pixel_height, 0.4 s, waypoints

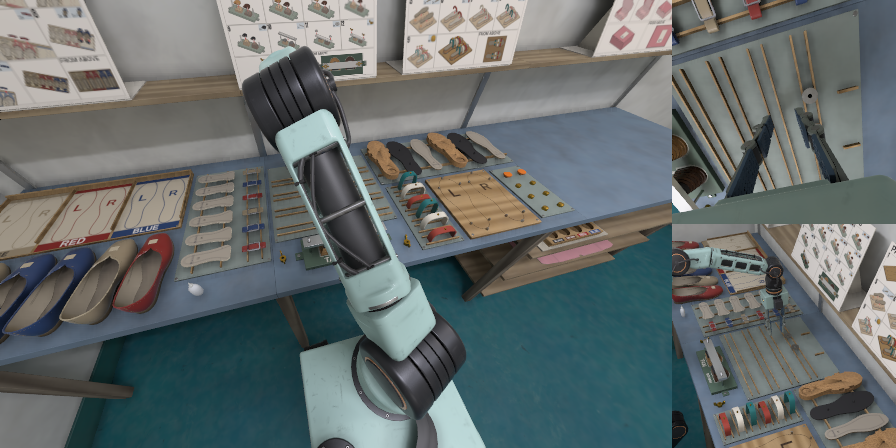R -106 477 627, 0 100 2, -25 -2 97, 41. Base. Camera 553, 0 77 64, 100 0 0

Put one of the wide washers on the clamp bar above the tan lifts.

R299172038498500499500 B500500500
